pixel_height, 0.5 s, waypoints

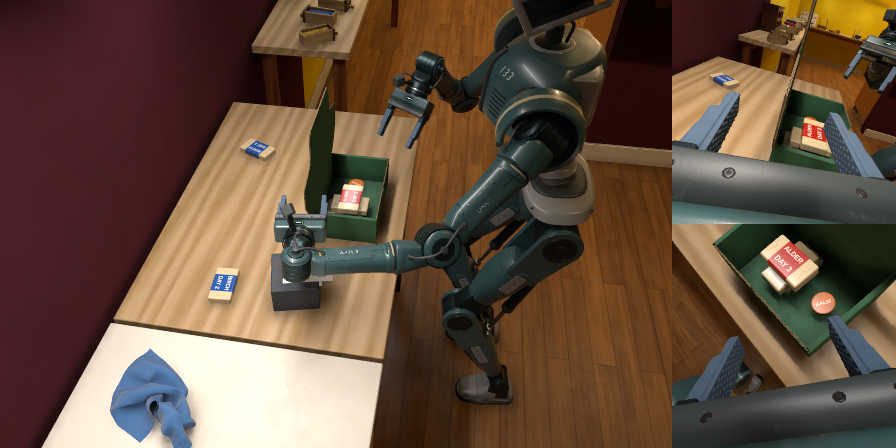R 137 979 1336, -44 74 -51, -76 0 65, 82. L -95 948 1054, 4 6 100, 100 0 -4, 82. Base. Camera 1147, -2 70 72, 100 2 0

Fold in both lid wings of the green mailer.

R349089251509463495488 L303200199 B500500500
